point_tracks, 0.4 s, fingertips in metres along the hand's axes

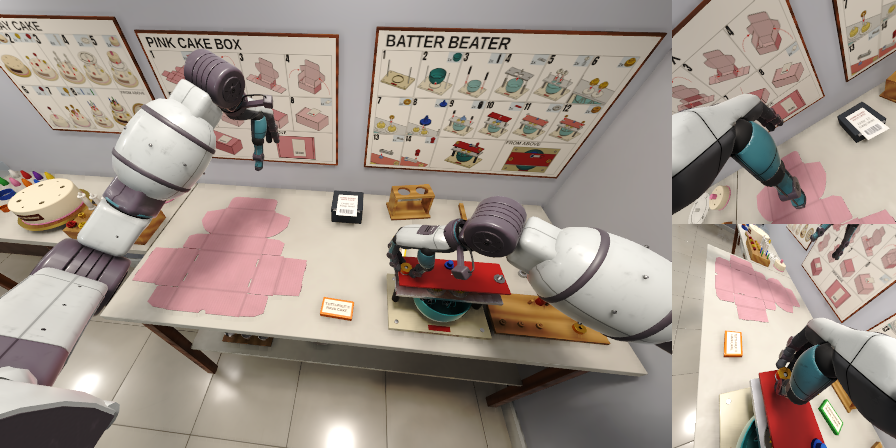R 179 110 662, 0 69 73, -73 -50 47, 18, tips 21 38 153, 33 76 153, 9 78 153. L -199 -212 746, 0 68 73, -12 72 -68, 119, tips 21 13 152, 30 -130 154, 6 -130 154. Base. Camera 748, 0 -68 -73
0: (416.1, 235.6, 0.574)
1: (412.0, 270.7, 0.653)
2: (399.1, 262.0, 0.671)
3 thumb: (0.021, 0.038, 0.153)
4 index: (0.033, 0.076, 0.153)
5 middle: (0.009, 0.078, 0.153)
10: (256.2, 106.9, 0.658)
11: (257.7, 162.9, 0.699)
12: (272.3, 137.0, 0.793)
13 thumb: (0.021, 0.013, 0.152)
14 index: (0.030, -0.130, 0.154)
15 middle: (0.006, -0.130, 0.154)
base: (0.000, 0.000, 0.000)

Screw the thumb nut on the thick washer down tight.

0: (416.9, 234.4, 0.576)
1: (409.0, 268.0, 0.657)
2: (403.4, 261.7, 0.670)
3 thumb: (0.025, 0.073, 0.139)
4 index: (0.031, 0.062, 0.148)
5 middle: (0.008, 0.063, 0.147)
10: (256.4, 107.1, 0.660)
11: (257.9, 163.0, 0.700)
12: (272.5, 137.2, 0.795)
